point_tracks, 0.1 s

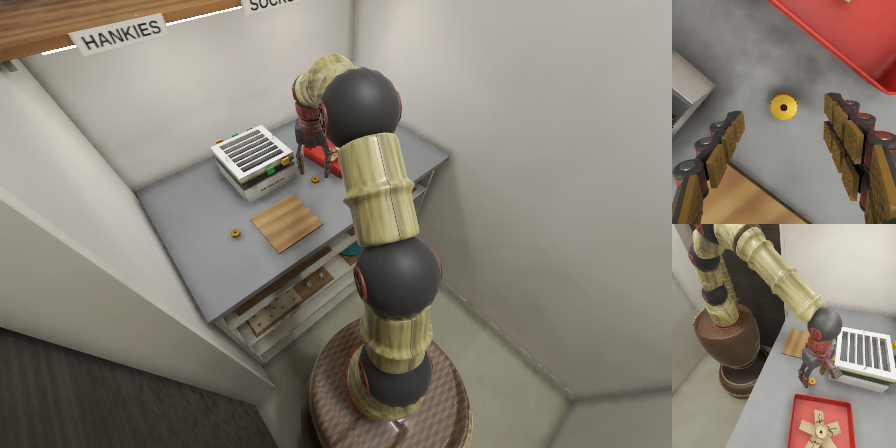R -74 -188 952, 0 59 81, 100 4 -3, 71. Base. Camera 1513, 0 -60 -80
0: (311.1, 139.4, 0.856)
1: (300.3, 168.1, 0.953)
2: (326.6, 169.0, 0.951)
base: (0.000, 0.000, 0.000)

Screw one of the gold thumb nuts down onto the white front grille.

0: (311.2, 144.6, 0.872)
1: (305.0, 172.4, 0.969)
2: (322.1, 173.0, 0.968)
